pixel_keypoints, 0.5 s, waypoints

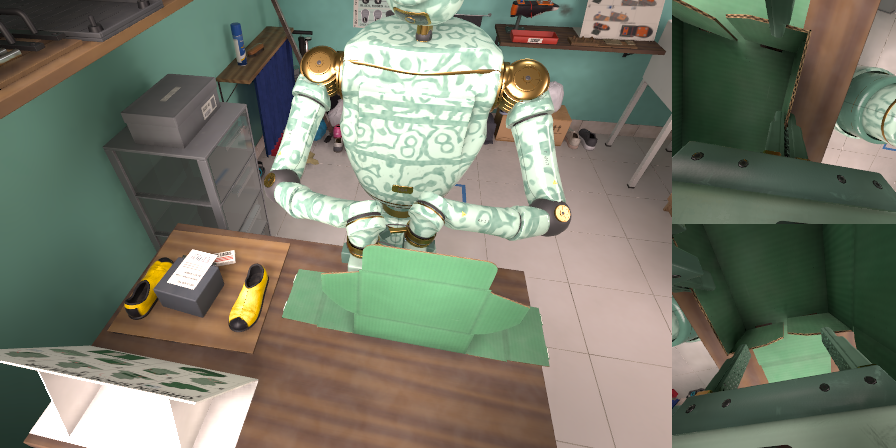R 61 136 916, 2 70 72, -21 70 -68, 96. L 170 111 976, -16 66 73, 20 -70 68, 3. Base. Camera 838, -1 -71 -70

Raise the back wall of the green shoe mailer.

R527537511528558509521615509 L580519496566552506565576487 B500500500
